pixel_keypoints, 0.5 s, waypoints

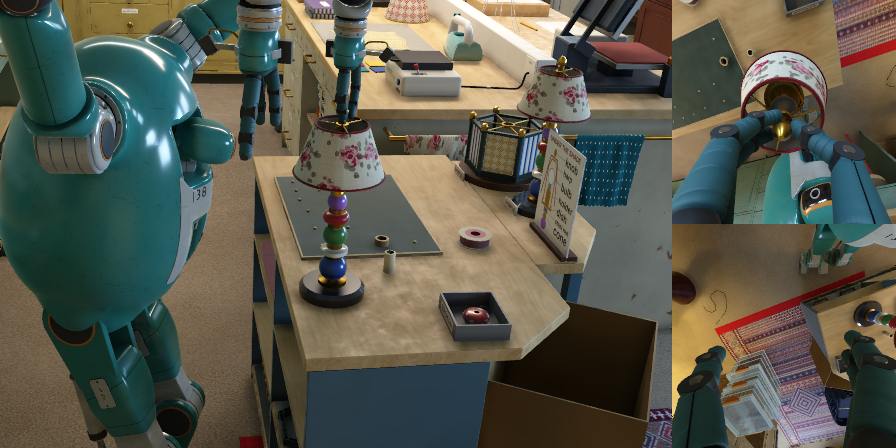R -111 -130 1221, -6 91 42, 13 -41 90, 126, tips 0 -75 146, 12 74 147, -12 74 147. L 16 -213 1640, -6 90 43, -20 41 -89, 11, tips 0 15 145, 12 -10 146, -12 -17 146. Base. Camera 1651, 6 -91 -42

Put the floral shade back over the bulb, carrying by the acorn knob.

R423234500 L512237500505335497509326502t500505500i500494500m500495500 B500500500
